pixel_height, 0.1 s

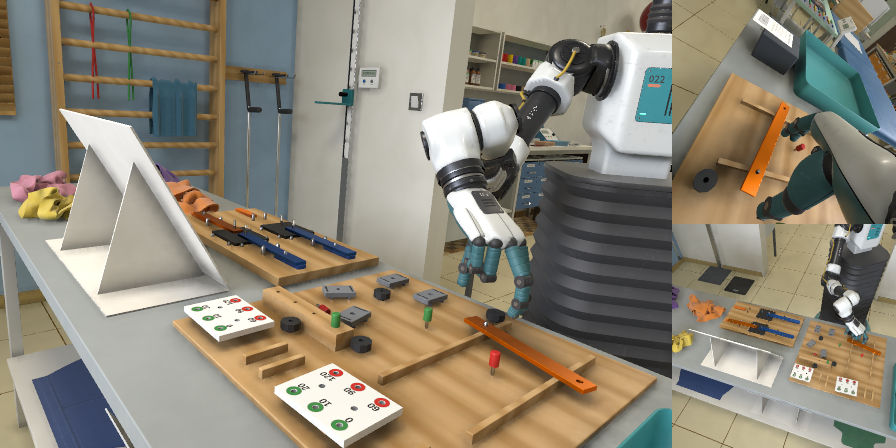R 225 234 626, 0 100 0, 44 0 -90, 90, tips 15 -5 125, 24 98 126, 7 101 126, -10 41 66, -22 39 60. Base. Camera 315, 2 24 97, 100 -7 0

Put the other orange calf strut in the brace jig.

R492293079500517500481t499512500i500490499m500489499l500500500 B500500500
